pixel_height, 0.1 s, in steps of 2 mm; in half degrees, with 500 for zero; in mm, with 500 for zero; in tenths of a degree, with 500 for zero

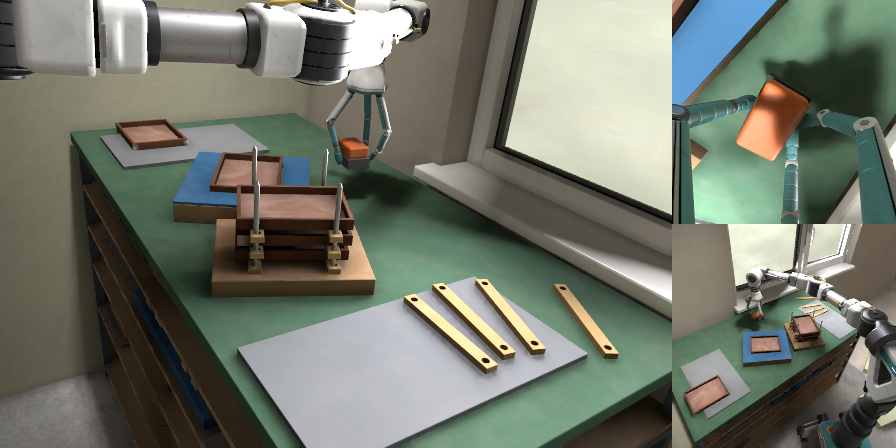R 81 405 1149, -1 100 -2, 93 2 36, 36, tips 0 -42 199, 6 15 194, -5 15 194. Base. Camera 1290, 4 44 90, 100 -8 0

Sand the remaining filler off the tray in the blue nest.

R353154446499524501485t500533492i487479492m513479492 B500500500
